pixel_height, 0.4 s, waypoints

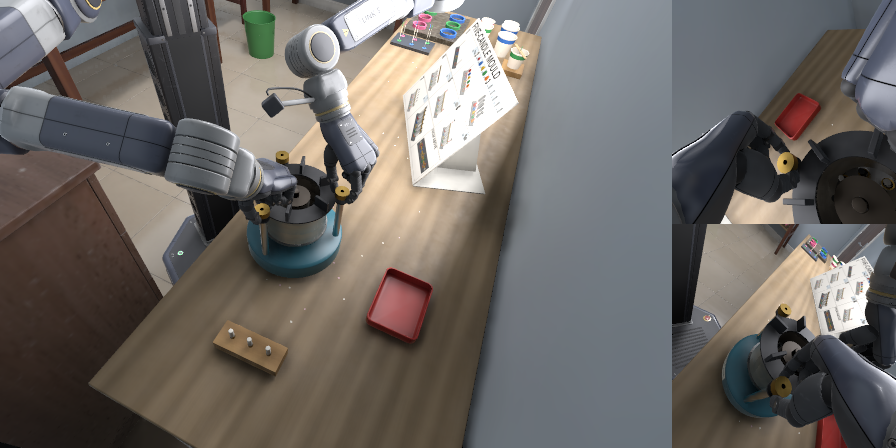R -80 479 411, 0 100 0, 43 0 90, 11, tips 14 29 124, 15 65 125, 7 45 63, -10 43 56, -22 42 51. L 59 478 468, 0 100 0, -70 0 71, 11, tips 16 -29 124, 16 -64 125, 7 -45 63, -10 -43 56, -22 -42 51. Base. Camera 649, 8 77 63, 100 -10 0

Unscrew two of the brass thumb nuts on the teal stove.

R261210170500487500489t502520494i503480493m500500500r500500500l501499501 L341191171500486500489t502478493i503522492m500500500r500500500l500500500 B500500500
